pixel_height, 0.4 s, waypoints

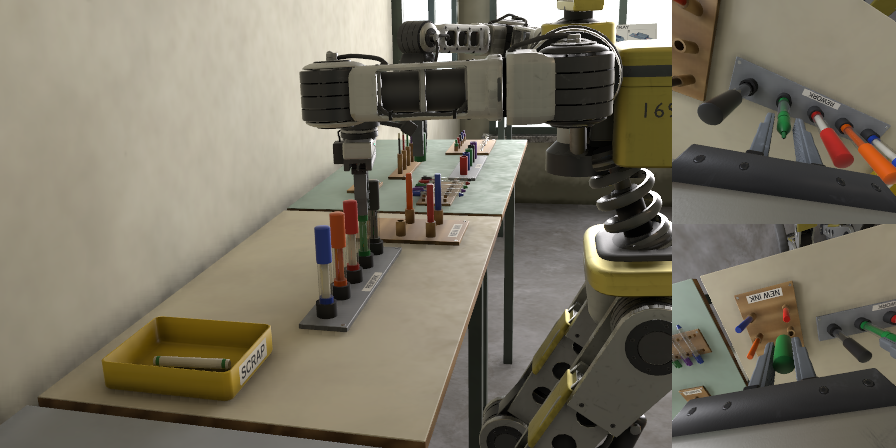R 148 282 1474, 0 100 0, -29 0 -96, 23. L 28 345 1301, 0 100 0, -11 0 -99, 27. Base. Camera 464, -1 28 96, 100 5 0

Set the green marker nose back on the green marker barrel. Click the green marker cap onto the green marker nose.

R419147182500501500477 L361204120500391500500 B500500500
